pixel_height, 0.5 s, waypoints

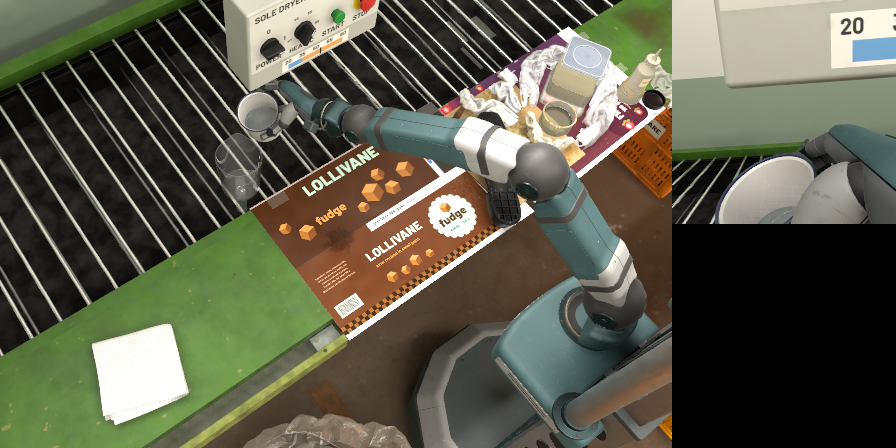R -62 1226 884, -77 64 -9, -29 -22 93, 74, tips 15 0 125, 21 89 125, 4 90 125. Camera 1389, 7 89 46, 100 -8 0

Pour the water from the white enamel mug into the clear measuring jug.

R259112157500500500485t501523500i500483499m500491499
